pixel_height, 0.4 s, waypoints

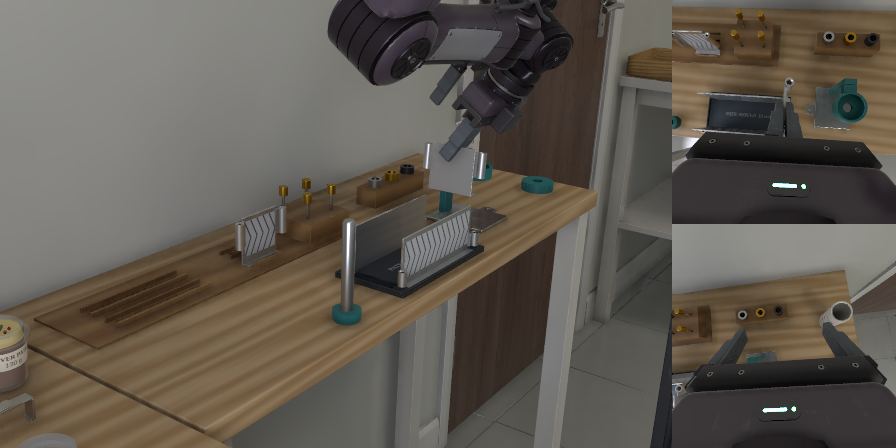R 212 316 1528, -44 82 37, 64 0 77, 110. L 176 359 1304, -50 82 27, 60 10 80, 2. Base. Camera 503, 1 34 94, 100 -2 0

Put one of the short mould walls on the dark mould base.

R457090188 L449167118495500501498 B500500500
